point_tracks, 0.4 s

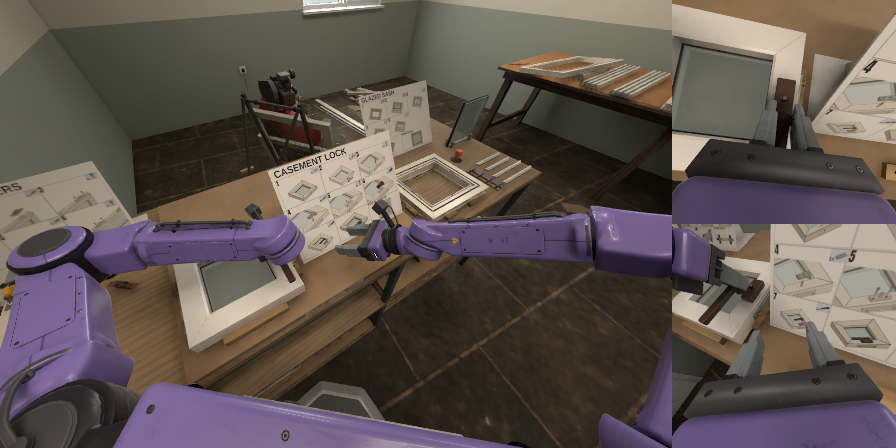R 29 43 599, -76 6 64, 44 -68 58, 59. L -168 64 611, -31 17 94, 85 -40 35, 23. Base. Head 8 49. Camera 1495, 0 -65 -76
0: (386.5, 238.6, 0.522)
1: (339.3, 250.3, 0.576)
2: (351.6, 228.9, 0.623)
10: (275.9, 242.7, 0.498)
11: (280.6, 243.0, 0.618)
12: (265.8, 249.9, 0.603)
base: (0.000, 0.000, 0.000)
head: (0.139, 0.859)

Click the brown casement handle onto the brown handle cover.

0: (386.5, 238.6, 0.522)
1: (339.3, 250.3, 0.576)
2: (351.5, 228.9, 0.622)
10: (271.8, 236.1, 0.511)
11: (273.4, 239.4, 0.627)
12: (266.5, 242.5, 0.620)
head: (0.141, 0.859)
